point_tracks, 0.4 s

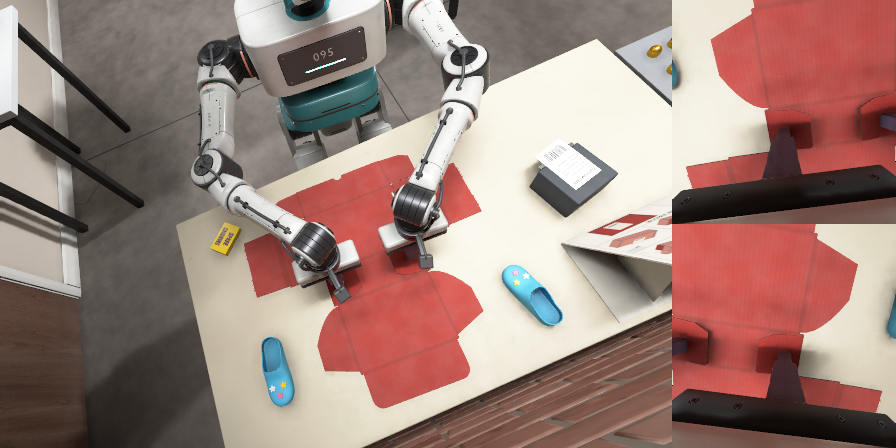R 6 136 861, 17 39 90, -93 36 2, 0. L 176 69 859, 17 39 90, -93 36 1, 0. Base. Camera 1673, -17 -39 -91
0: (327.9, 266.2, 0.753)
1: (341.3, 279.2, 0.861)
2: (333.4, 282.3, 0.862)
10: (411.2, 233.6, 0.750)
11: (406.1, 253.9, 0.859)
12: (414.0, 250.9, 0.859)
base: (0.000, 0.000, 0.000)

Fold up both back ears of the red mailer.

0: (310.8, 262.3, 0.700)
1: (327.1, 276.5, 0.809)
2: (318.7, 279.8, 0.809)
10: (423.1, 218.5, 0.697)
11: (416.0, 242.0, 0.806)
12: (424.6, 238.8, 0.805)
